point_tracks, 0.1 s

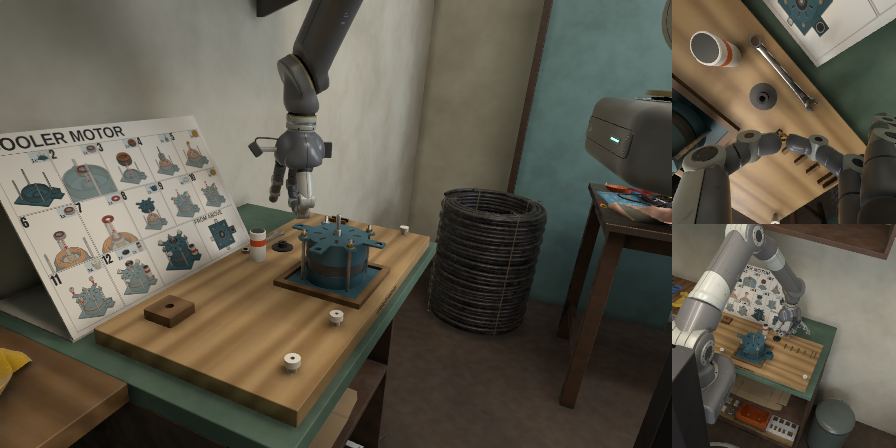R -81 -21 918, -7 94 34, -31 -34 89, 4, tips 0 -15 158, 30 113 166, 0 12 160, -30 110 168. Camera 379, 6 -94 -34
0: (298.9, 156.4, 0.877)
1: (298.0, 214.7, 0.908)
2: (295.4, 211.1, 0.929)
3: (0.000, -0.015, 0.158)
4: (0.030, 0.113, 0.166)
5: (0.000, 0.012, 0.160)
6: (-0.030, 0.110, 0.168)

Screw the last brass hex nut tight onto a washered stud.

0: (305.2, 144.3, 0.846)
1: (306.0, 204.8, 0.879)
2: (300.0, 202.3, 0.893)
3: (0.000, -0.012, 0.156)
4: (0.030, 0.113, 0.167)
5: (0.000, 0.008, 0.158)
6: (-0.030, 0.106, 0.170)
